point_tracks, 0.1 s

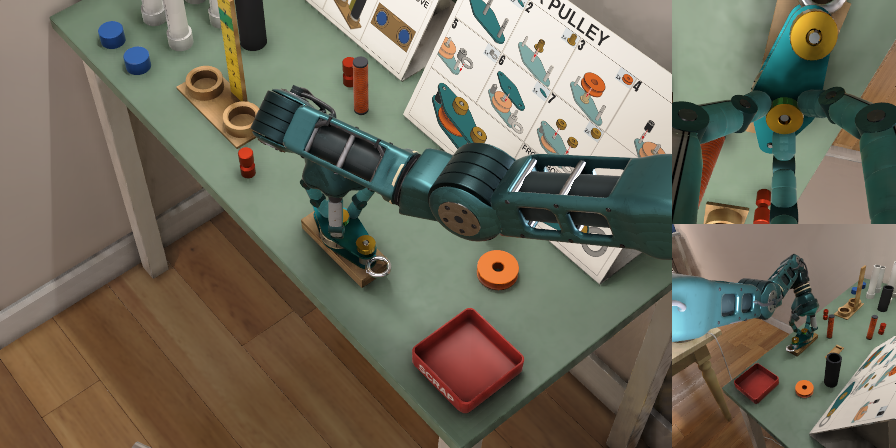R 5 -12 1576, 3 60 80, -90 35 -24, 23, tips 0 -20 152, 18 10 153, -17 10 152. Base. Camera 1316, -3 -60 -80
0: (336.4, 158.8, 1.480)
1: (352.3, 208.7, 1.581)
2: (324.6, 219.6, 1.571)
3: (0.000, -0.020, 0.152)
4: (0.018, 0.010, 0.153)
5: (-0.017, 0.010, 0.152)
base: (0.000, 0.000, 0.000)

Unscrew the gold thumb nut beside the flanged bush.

0: (335.9, 157.9, 1.480)
1: (346.7, 210.1, 1.579)
2: (329.3, 216.5, 1.573)
3: (0.000, -0.014, 0.149)
4: (0.009, 0.005, 0.148)
5: (-0.008, 0.005, 0.147)
